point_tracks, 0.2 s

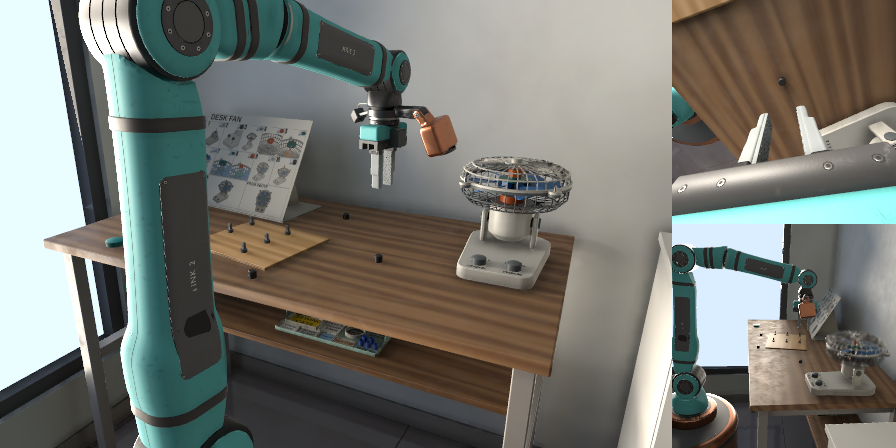R 100 -93 1080, 0 95 31, 63 -24 74, 32. Base. Camera 441, 0 -95 -32
0: (383.1, 123.2, 1.043)
1: (374.8, 182.1, 1.061)
2: (388.3, 177.8, 1.099)
base: (0.000, 0.000, 0.000)

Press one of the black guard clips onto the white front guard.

0: (378.5, 160.9, 1.065)
1: (370.3, 217.8, 1.084)
2: (383.6, 212.3, 1.122)
